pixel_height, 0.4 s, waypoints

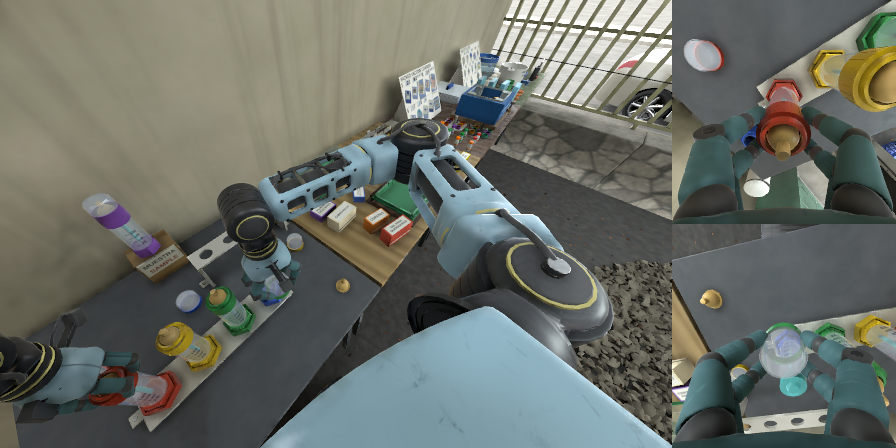R -131 457 226, 0 100 0, -77 0 -64, 32, tips 19 -24 130, 19 24 130, -19 24 130, -19 -24 130. L -385 475 43, -1 100 0, 95 1 31, 35, tips 19 25 131, 19 -26 131, -19 -26 131, -19 25 131. Base. Camera 632, 0 76 66, 100 0 0

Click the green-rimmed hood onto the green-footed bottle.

R221276239500500500485t499514496i500477492m500477492r500523492 L113385153500624499485t500482495i500526490m500526490r500475491 B500500500
